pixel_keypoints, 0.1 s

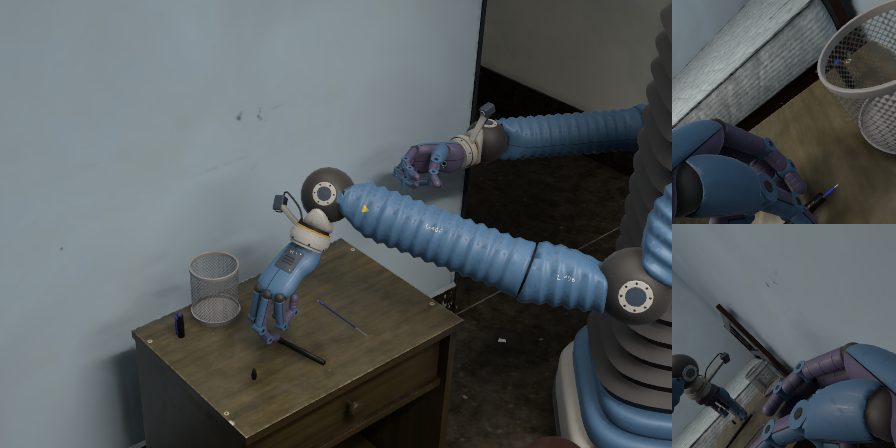R 167 -81 1953, -17 52 -83, -98 -12 13, 24, tips 15 22 145, 23 60 142, 6 61 142, -9 31 71. L -93 166 1707, -4 83 56, 61 -42 67, 17, tips 15 -25 144, 24 -58 143, 7 -58 142, -9 -31 71. Camera 1560, 2 -84 -54

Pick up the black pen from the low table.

R595389500600436500577432500t500500500i500500500m500500500r500500500 L442568502448649502433666502t500501500i500500500m500500500r500500500
